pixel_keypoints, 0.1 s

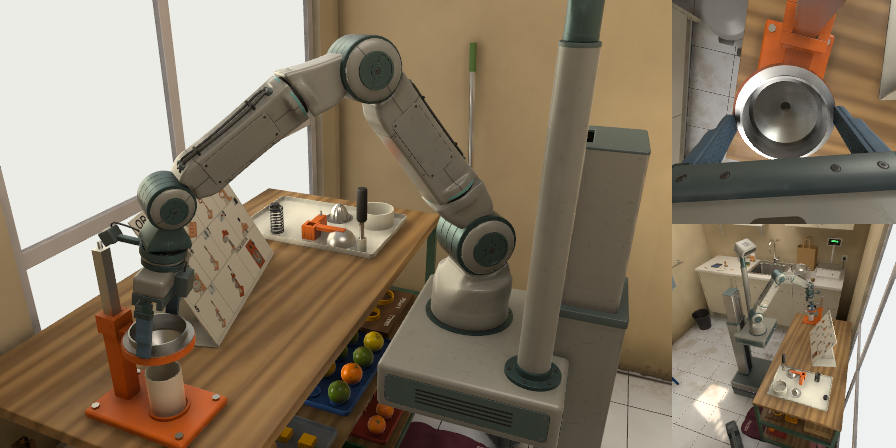R -280 166 949, -17 89 41, 12 -40 91, 104. Base. Camera 702, -1 -92 -40

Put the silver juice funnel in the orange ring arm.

R327549498306683495338616500 B500500500
